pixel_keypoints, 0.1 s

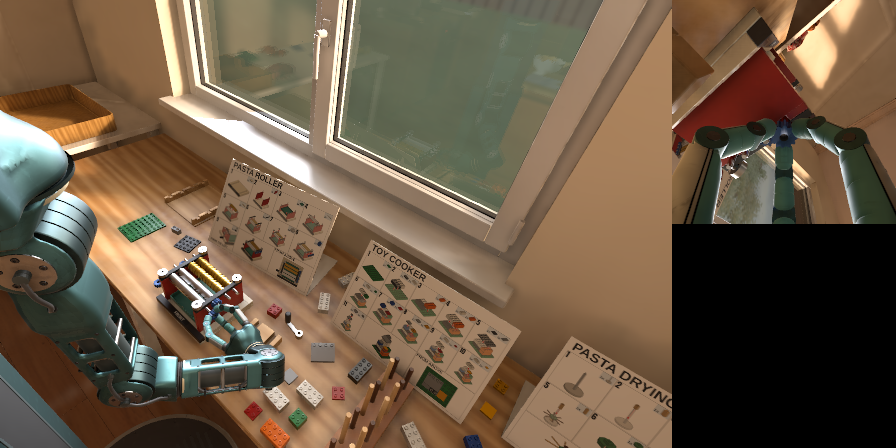R -311 239 944, -77 -47 43, -14 -54 -83, 18, tips 0 -18 152, 15 9 152, -15 9 152. Base. Camera 918, 10 -76 -64

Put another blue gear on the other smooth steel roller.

R410678501382637495378633508t500509496i485492492m514493493
